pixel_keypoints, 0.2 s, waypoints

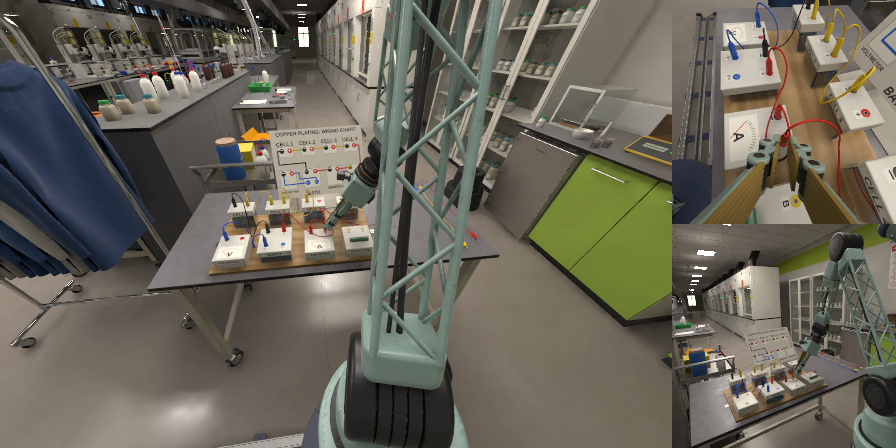R -22 -3 859, -50 60 62, 21 -62 76, 12. Base. Camera 645, 0 -78 -63

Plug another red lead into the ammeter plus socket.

R510469507492502512494497501 B500500500
